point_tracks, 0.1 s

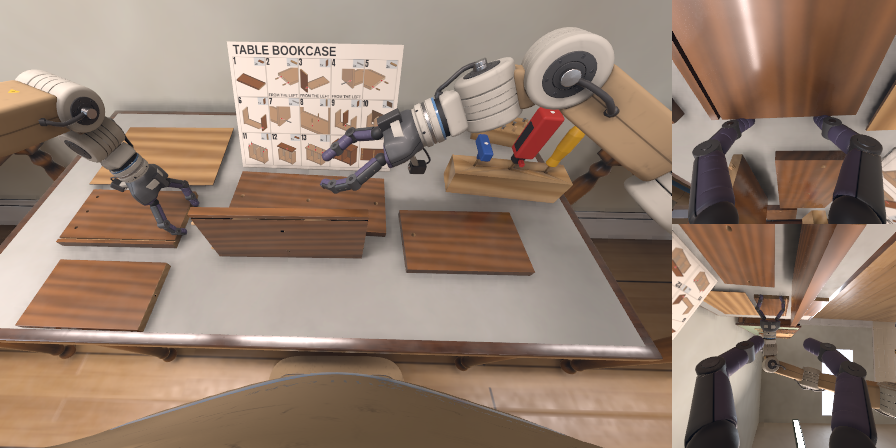R -11 -91 434, -85 29 44, -1 83 -56, 46, tips 0 -32 146, 0 31 146. L -362 -21 645, 26 56 79, 3 -82 57, 69, tips 0 43 146, 0 -43 146. Base. Head 1 55. Camera 540, 0 -56 -83
0: (398.7, 135.7, 0.381)
1: (329.0, 153.6, 0.452)
2: (328.1, 182.1, 0.415)
3: (0.000, -0.032, 0.146)
4: (0.000, 0.031, 0.146)
10: (146.6, 180.9, 0.551)
11: (193.1, 200.4, 0.671)
12: (180.2, 229.8, 0.620)
13: (0.000, 0.043, 0.146)
14: (0.000, -0.043, 0.146)
base: (0.000, 0.000, 0.000)
head: (0.010, 0.966)

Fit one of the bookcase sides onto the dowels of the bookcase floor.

0: (398.5, 135.7, 0.381)
1: (328.9, 153.5, 0.452)
2: (327.9, 182.3, 0.415)
10: (141.8, 180.9, 0.550)
11: (189.1, 200.2, 0.671)
12: (175.9, 229.9, 0.620)
